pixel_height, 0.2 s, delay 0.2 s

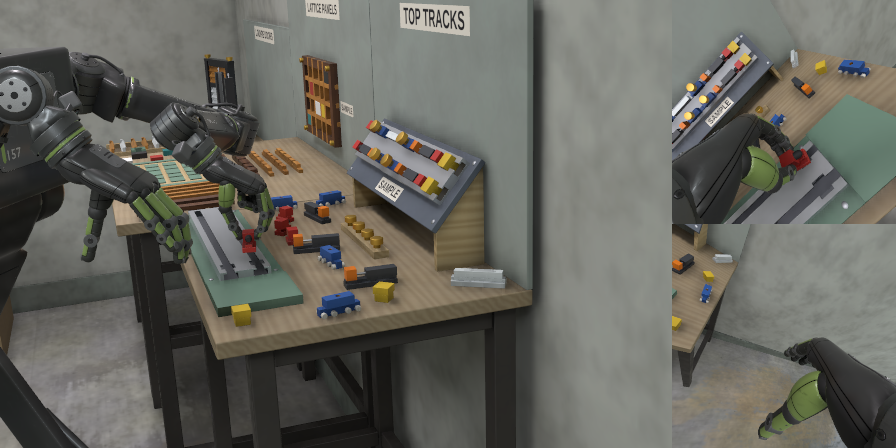R -262 311 1002, 0 100 1, 100 0 -6, 96, tips 15 -12 123, 21 106 124, 4 106 125, -13 107 122, -28 104 102. L -181 431 1466, 3 100 0, -100 3 -7, 15, tips 15 -32 124, 24 -62 125, 7 -61 125, -10 -42 56, -22 -42 51. Base. Camera 516, -2 28 96, 100 6 0

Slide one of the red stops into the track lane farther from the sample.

R134250205500500500500 L231256061500497500485t502480493i498509497m499511495r500501500l501501500 B500500500
